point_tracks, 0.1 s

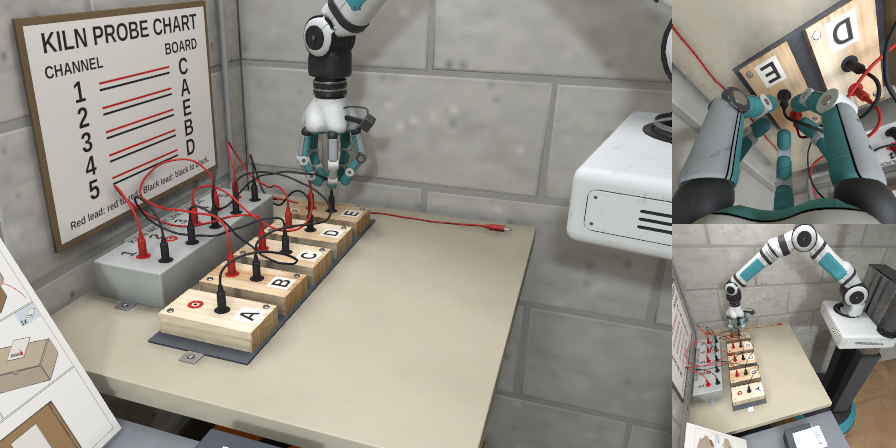R -9 -87 1189, 1 93 37, -97 -8 22, 34, tips 0 -25 146, 24 -8 146, 15 20 147, -15 20 147, -24 -8 147. Base. Camera 468, 0 -93 -38
0: (329.4, 111.4, 1.144)
1: (344.5, 176.8, 1.183)
2: (316.0, 174.9, 1.195)
3: (0.000, -0.025, 0.146)
4: (0.024, -0.008, 0.146)
5: (0.015, 0.020, 0.147)
6: (-0.015, 0.020, 0.147)
7: (-0.024, -0.008, 0.147)
base: (0.000, 0.000, 0.000)

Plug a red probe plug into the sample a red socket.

0: (329.6, 123.0, 1.152)
1: (344.4, 187.6, 1.191)
2: (316.1, 185.5, 1.203)
4: (0.024, -0.007, 0.146)
5: (0.015, 0.021, 0.147)
6: (-0.014, 0.020, 0.147)
